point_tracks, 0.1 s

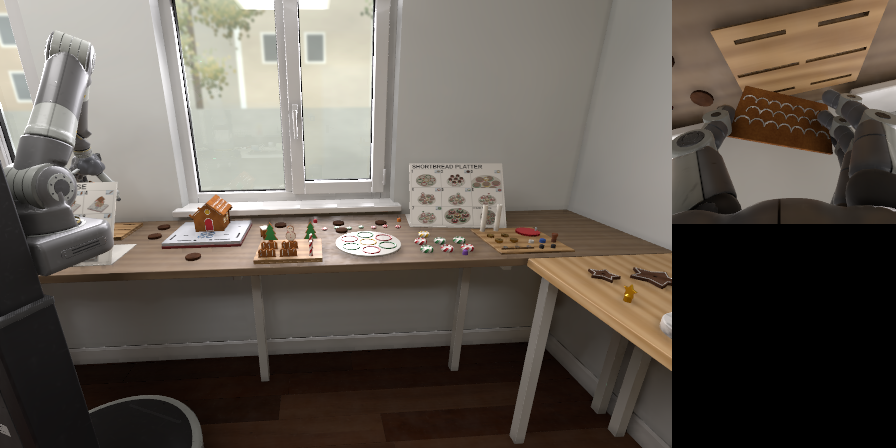R -994 -132 1412, -12 77 62, -98 -21 6, 114, tips 0 -79 176, 30 58 179, 0 58 179, -30 80 177. Base. Camera 505, -1 -95 -32
0: (87.8, 166.3, 1.337)
1: (112.4, 194.7, 1.407)
2: (82.5, 188.2, 1.416)
3: (0.000, -0.079, 0.176)
4: (0.030, 0.058, 0.179)
5: (0.000, 0.058, 0.179)
6: (-0.030, 0.080, 0.177)
base: (0.000, 0.000, 0.000)

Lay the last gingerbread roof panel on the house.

0: (102.0, 163.2, 1.340)
1: (121.3, 193.1, 1.400)
2: (97.5, 185.1, 1.420)
3: (0.000, -0.071, 0.179)
6: (-0.030, 0.063, 0.180)
